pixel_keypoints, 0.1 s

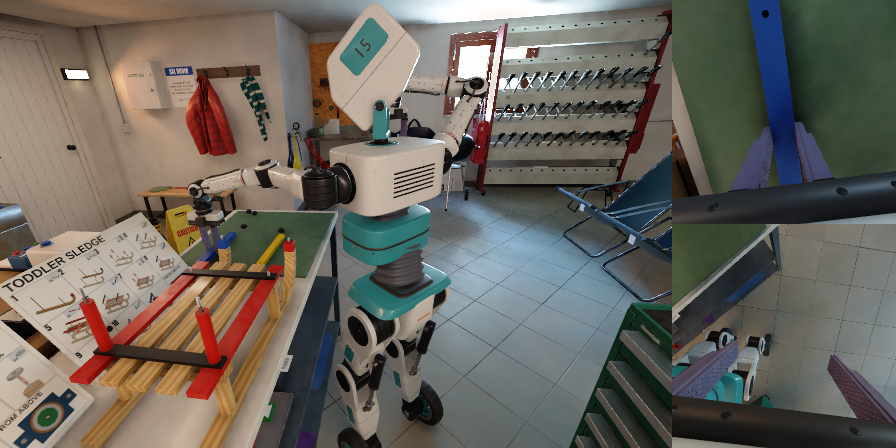R 235 -322 1299, 4 92 40, 81 -27 53, 128. L -499 106 1245, 5 91 40, 99 2 -17, 31. Base. Camera 602, -4 -92 -40

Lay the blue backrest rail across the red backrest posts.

R555342500 L370487491378528494374528490 B500500500
